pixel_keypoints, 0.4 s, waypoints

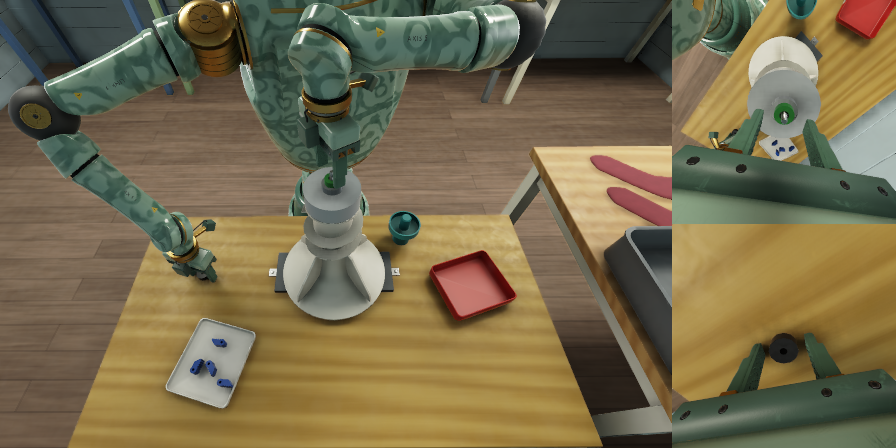R -364 137 868, 0 58 82, 95 25 -17, 52. L -10 -96 561, 2 58 81, 50 70 -51, 52. Base. Camera 794, -1 -59 -81

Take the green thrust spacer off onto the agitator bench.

R350540500356568499379579500 L493346536504449532485412529 B500500500
